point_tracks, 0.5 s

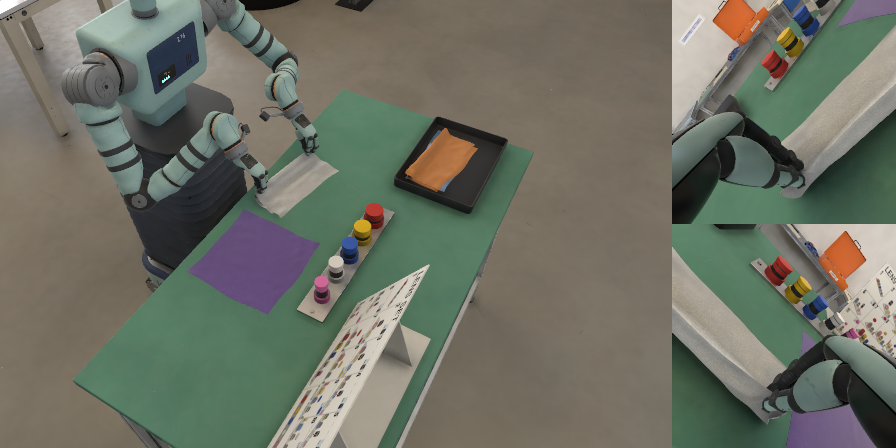R -210 -100 1481, 7 69 72, 77 43 -48, 0, tips 13 30 107, 17 41 105, 4 40 106. L -82 -218 1582, 6 69 72, -77 -43 48, 0, tips 12 -30 107, 20 -40 105, 3 -39 106. Base. Camera 1103, 0 -65 -76
0: (252.4, 153.9, 1.394)
1: (257.6, 185.9, 1.486)
2: (262.6, 188.8, 1.476)
3: (0.013, 0.030, 0.107)
4: (0.017, 0.041, 0.105)
5: (0.004, 0.040, 0.106)
10: (303.2, 116.9, 1.495)
11: (305.1, 149.1, 1.587)
12: (310.0, 151.5, 1.577)
13: (0.012, -0.030, 0.107)
14: (0.020, -0.040, 0.105)
15: (0.003, -0.039, 0.106)
base: (0.000, 0.000, 0.000)

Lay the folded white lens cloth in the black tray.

0: (253.1, 150.0, 1.379)
1: (258.3, 182.8, 1.470)
2: (263.4, 185.6, 1.461)
3: (0.013, 0.048, 0.101)
4: (0.017, 0.034, 0.102)
5: (0.004, 0.034, 0.103)
10: (304.3, 112.5, 1.481)
11: (306.0, 145.3, 1.573)
12: (311.2, 147.8, 1.563)
13: (0.014, -0.049, 0.101)
14: (0.017, -0.032, 0.102)
15: (0.004, -0.035, 0.103)
